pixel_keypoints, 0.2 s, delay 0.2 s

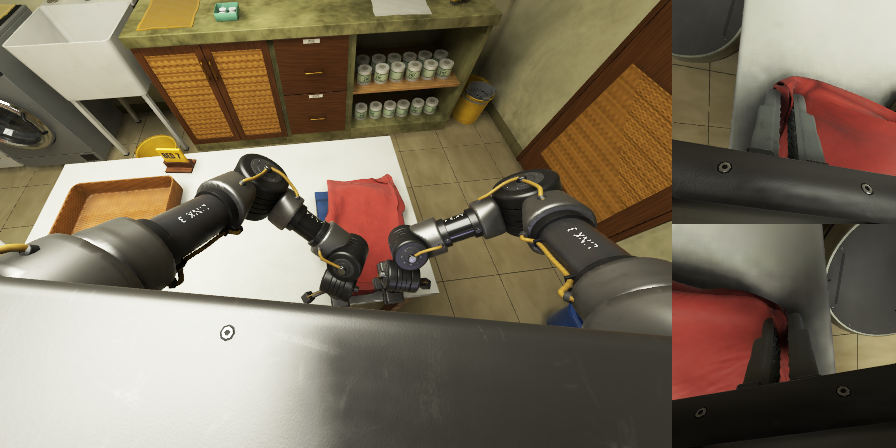R 146 193 766, -2 35 94, 13 93 -34, 9. L 5 207 759, -1 35 93, -14 -93 35, 9. Base. Head 5 62. Camera 785, 0 -47 -88

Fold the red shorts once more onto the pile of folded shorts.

R555582492546586491547596495 L501590492500593490500603495 B500500500 E500500
